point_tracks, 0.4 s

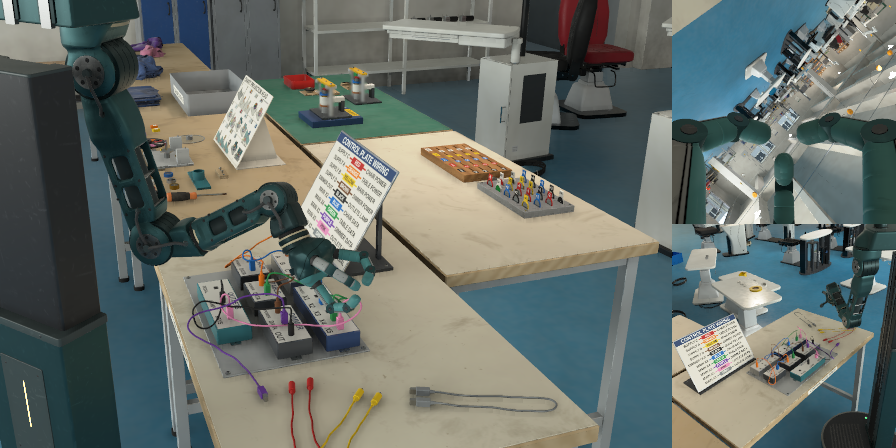R 49 120 1424, 78 45 -43, 30 -88 -38, 28, tips 0 -22 137, 19 11 136, -19 11 136. Base. Camera 1744, 0 -93 -37
0: (310.5, 258.7, 1.475)
1: (358.1, 301.4, 1.432)
2: (366.4, 278.9, 1.415)
3: (0.000, -0.022, 0.137)
4: (0.019, 0.011, 0.136)
5: (-0.019, 0.011, 0.136)
base: (0.000, 0.000, 0.000)

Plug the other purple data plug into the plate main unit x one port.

0: (308.3, 259.5, 1.469)
1: (356.2, 302.4, 1.426)
2: (364.4, 279.9, 1.408)
base: (0.000, 0.000, -0.001)
